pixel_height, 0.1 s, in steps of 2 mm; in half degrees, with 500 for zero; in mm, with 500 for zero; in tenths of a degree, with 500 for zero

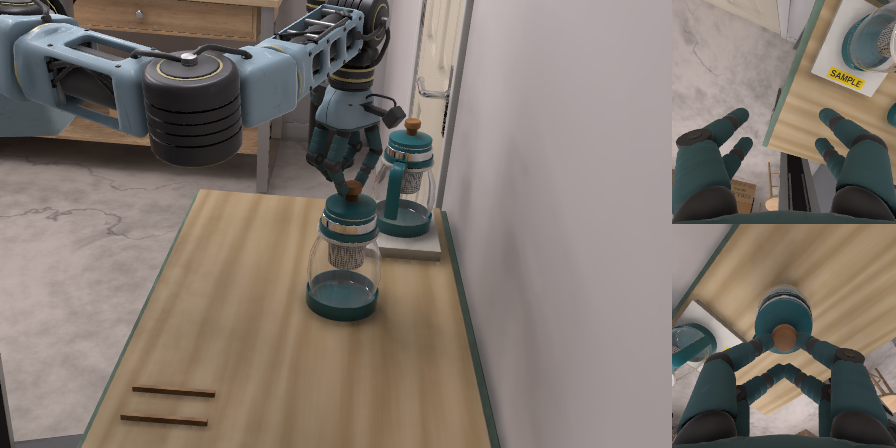R 41 418 954, 0 100 0, -69 0 -72, 17, tips 18 -16 129, 19 18 131, -19 4 126, -19 -5 126. L -1 401 1309, 0 100 0, 32 0 -95, 72, tips 19 44 131, 19 -44 131, -19 -44 131, -19 44 131. Base. Camera 1474, 3 46 89, 100 -7 0

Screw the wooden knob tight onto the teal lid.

R346180526500542500485t501536476i500449453m500463465r500536466 L318087537500500500499i500500500m500500500r500500500 B500500500
